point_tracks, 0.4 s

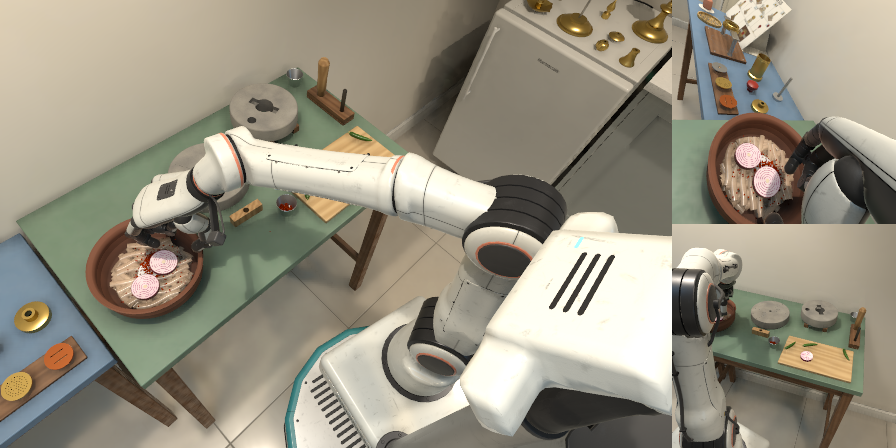R -318 43 865, -11 53 84, -99 -8 -8, 38, tips 22 26 165, 21 108 167, 9 62 105, -14 57 94, -31 56 84. Base. Camera 886, 11 -53 -84
0: (161.4, 211.5, 0.764)
1: (189.9, 245.7, 0.867)
2: (160.3, 243.6, 0.862)
3: (0.022, 0.026, 0.165)
4: (0.021, 0.108, 0.167)
5: (0.009, 0.062, 0.105)
6: (-0.014, 0.057, 0.094)
7: (-0.031, 0.056, 0.084)
base: (0.000, 0.000, 0.000)

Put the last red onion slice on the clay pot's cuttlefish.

0: (208.7, 180.6, 0.792)
1: (231.7, 217.3, 0.895)
2: (203.1, 215.3, 0.891)
3: (0.022, 0.025, 0.166)
4: (0.021, 0.107, 0.167)
7: (-0.030, 0.056, 0.084)
